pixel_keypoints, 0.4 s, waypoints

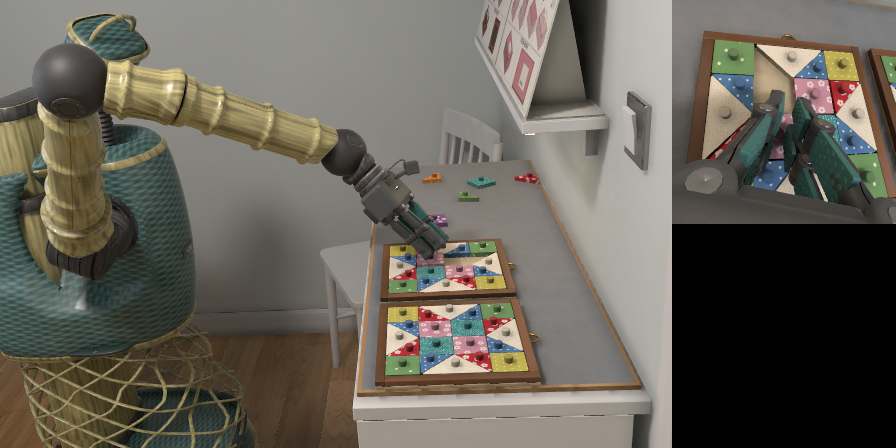R 175 34 1409, 70 71 3, -35 38 -85, 11. Base. Camera 629, -9 -92 -37

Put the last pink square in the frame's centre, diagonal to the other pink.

R548461501595527498591533505 B500500500
